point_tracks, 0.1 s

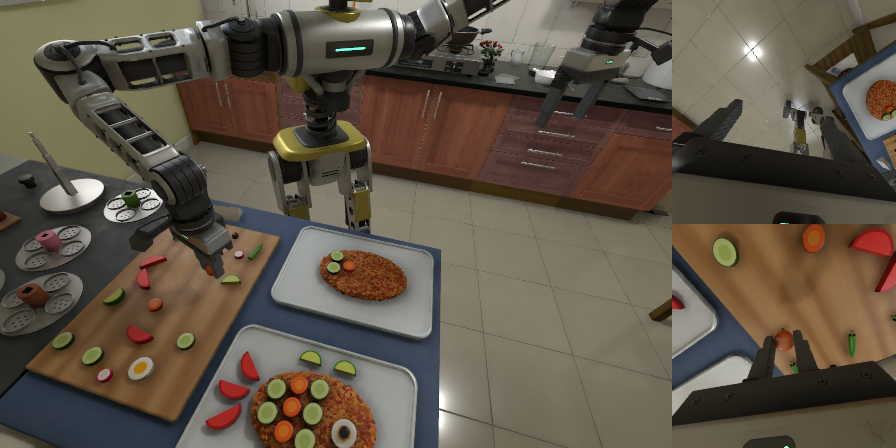R -247 86 596, -4 73 69, -83 -41 38, 26. L 459 -219 607, -4 73 68, -90 26 -34, 110. Base. Camera 1357, 5 -73 -68
0: (194.5, 222.1, 0.514)
1: (219.1, 271.5, 0.588)
2: (203.6, 260.8, 0.605)
10: (599.6, 48.5, 0.525)
11: (539.7, 119.9, 0.585)
12: (581.3, 110.9, 0.629)
base: (0.000, 0.000, 0.000)

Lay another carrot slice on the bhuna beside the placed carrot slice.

0: (221.4, 218.7, 0.512)
1: (243.2, 267.3, 0.588)
2: (225.7, 259.2, 0.601)
10: (599.6, 48.6, 0.525)
11: (539.7, 119.9, 0.585)
12: (581.3, 110.9, 0.629)
